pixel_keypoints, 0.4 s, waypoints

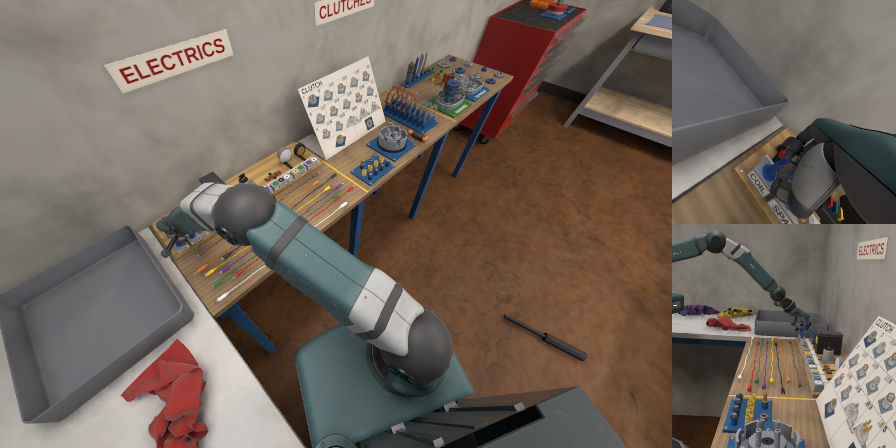R -517 52 858, -13 52 84, -85 -50 18, 0, tips 18 38 106, 18 58 108, 6 45 63. Base. Camera 1629, 0 -59 -81

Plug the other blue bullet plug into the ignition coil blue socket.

R327493498346525497340519500t500493502i499505499m500498509 B500500500
